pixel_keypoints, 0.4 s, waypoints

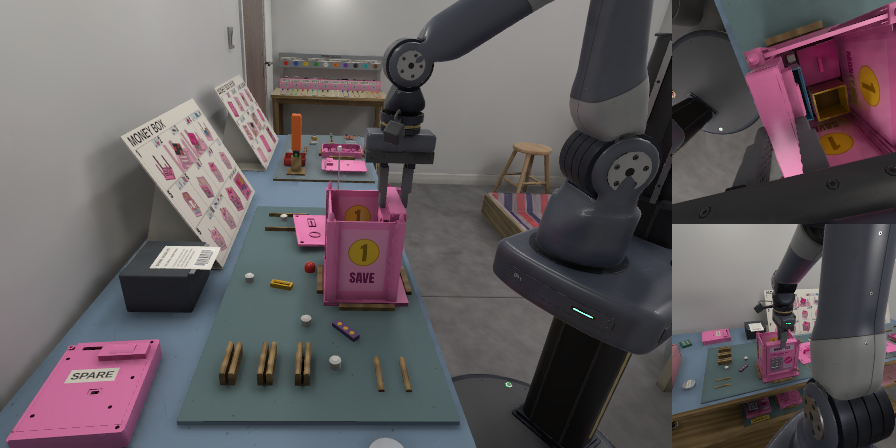R 100 -42 707, -3 90 44, -100 -2 -4, 26. Base. Camera 443, 4 -90 -44

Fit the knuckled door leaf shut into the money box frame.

R563366503566467503545466503 B500500500
